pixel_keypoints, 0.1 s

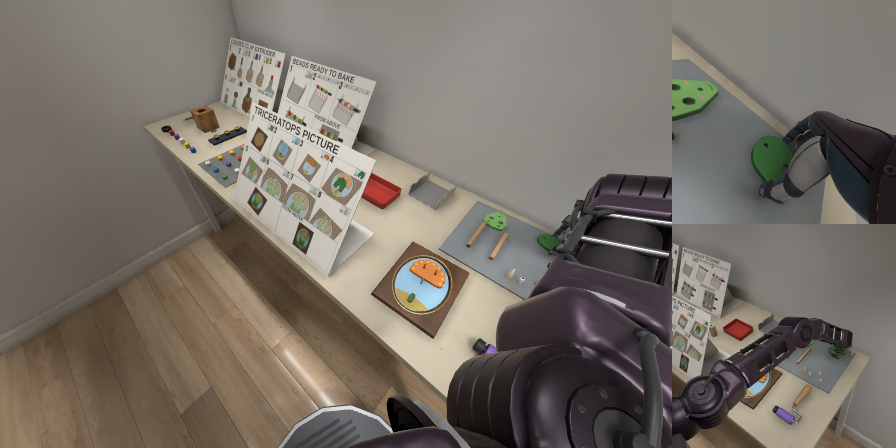R 586 49 677, -13 58 80, 59 -60 54, 39, tips 13 3 104, 12 72 106, 5 37 58, -9 34 52, -18 33 48. Base. Camera 552, 0 -68 -74

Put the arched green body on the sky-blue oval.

R759485499715534506717518494t500505500i500497500m500500500r500501499l500501499 B500500500
